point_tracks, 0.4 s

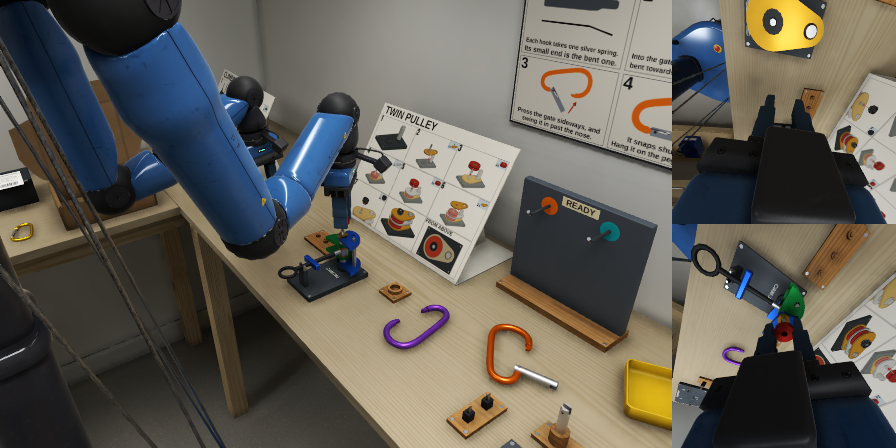R 13 -11 1066, 4 87 50, 20 -49 85, 26. L -158 -77 1174, 12 83 54, 82 -39 41, 27. Base. Camera 652, -4 -87 -49
0: (339.3, 163.6, 1.007)
1: (339.4, 223.0, 1.047)
2: (343.5, 212.1, 1.086)
10: (254.5, 140.5, 1.109)
11: (274.4, 185.2, 1.184)
12: (256.3, 192.7, 1.165)
base: (0.000, 0.000, 0.000)

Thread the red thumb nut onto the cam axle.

0: (338.6, 169.4, 1.013)
1: (339.9, 225.0, 1.064)
2: (341.7, 220.2, 1.081)
